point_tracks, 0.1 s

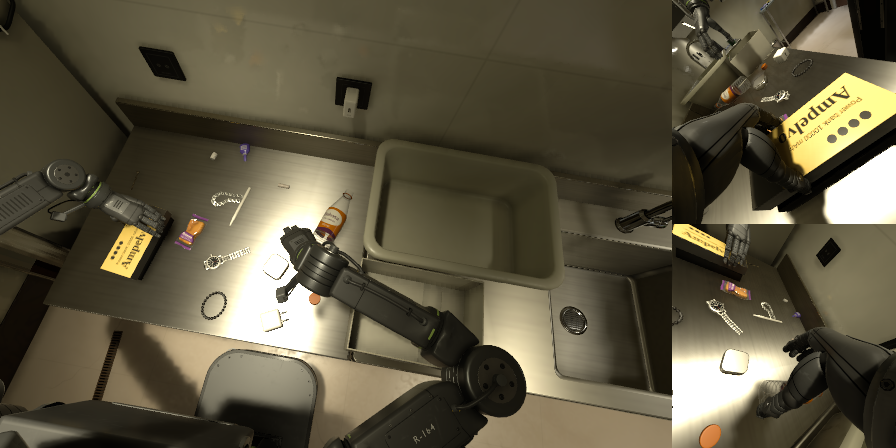R -90 72 718, -4 38 92, -51 -80 31, 77, tips 13 -6 104, 17 84 106, 4 84 105, -10 85 102, -23 84 88. L -505 10 835, -5 42 91, -95 -29 9, 78, tips 13 5 104, 17 -86 105, 3 -84 106, -10 -83 102, -24 -87 86. Base. Camera 1666, 5 -38 -92
0: (290.1, 236.5, 0.607)
1: (305.1, 273.6, 0.703)
2: (284.5, 237.3, 0.733)
3: (0.013, -0.006, 0.104)
4: (0.017, 0.084, 0.106)
5: (0.004, 0.084, 0.105)
6: (-0.010, 0.085, 0.102)
7: (-0.023, 0.084, 0.088)
10: (113.8, 205.2, 0.726)
11: (123.6, 221.5, 0.839)
12: (157.5, 232.5, 0.831)
13: (0.013, 0.005, 0.104)
14: (0.017, -0.086, 0.105)
15: (0.003, -0.084, 0.106)
16: (-0.010, -0.083, 0.102)
17: (-0.024, -0.087, 0.086)
base: (0.000, 0.000, 0.000)

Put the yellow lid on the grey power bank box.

0: (290.1, 236.6, 0.607)
1: (305.2, 273.7, 0.703)
2: (284.5, 237.3, 0.733)
4: (0.018, 0.084, 0.106)
5: (0.004, 0.085, 0.106)
6: (-0.011, 0.084, 0.102)
7: (-0.024, 0.084, 0.088)
10: (112.1, 204.1, 0.732)
11: (124.7, 222.4, 0.844)
12: (153.0, 231.3, 0.836)
13: (0.012, -0.009, 0.106)
14: (0.017, -0.078, 0.107)
15: (0.003, -0.080, 0.106)
16: (-0.010, -0.079, 0.103)
